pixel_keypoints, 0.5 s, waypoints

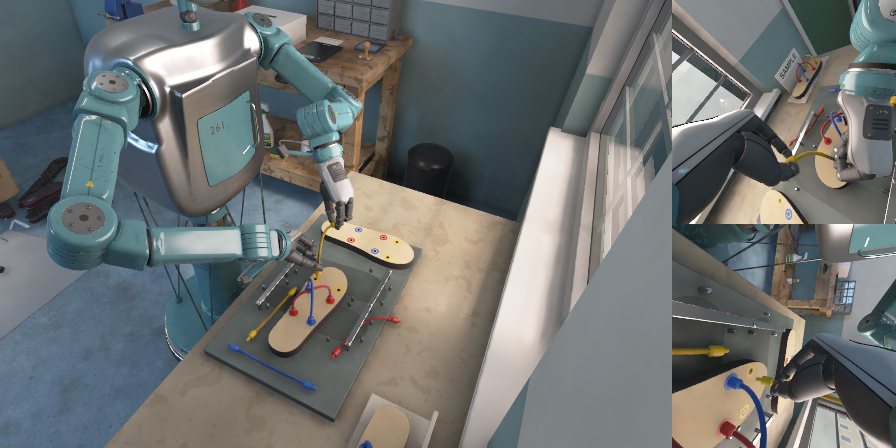R -43 93 996, 68 56 47, -6 -60 80, 0, tips 15 40 125, 16 56 127, 6 44 74. L -1 -6 947, -3 75 66, -55 -56 62, 2, tips 16 -34 124, 16 -58 126, 6 -44 68. Base. Camera 817, 3 -76 -65

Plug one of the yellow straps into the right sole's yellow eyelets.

R442516500t501514495i503484495m500500496 L500428500497492498500498502t501496499i501505499m500500500
